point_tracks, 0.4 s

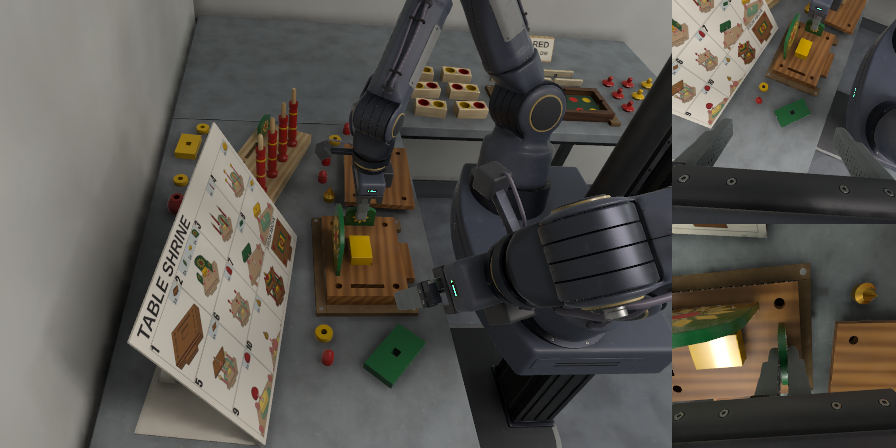R 50 -26 1025, -9 69 72, -7 -73 68, 7. L 131 72 592, -28 22 93, 92 -21 32, 110. Base. Camera 1587, 10 -69 -72
0: (368.6, 163.4, 0.939)
1: (360.7, 214.9, 1.016)
2: (359.3, 205.3, 1.034)
10: (512.0, 271.0, 0.480)
11: (496.1, 272.1, 0.613)
12: (399.3, 299.9, 0.571)
base: (0.000, 0.000, 0.000)

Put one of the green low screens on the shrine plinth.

0: (368.8, 164.2, 0.940)
1: (361.3, 218.3, 1.012)
2: (359.2, 203.3, 1.041)
10: (512.2, 270.9, 0.480)
11: (496.3, 272.1, 0.614)
12: (399.4, 299.8, 0.571)
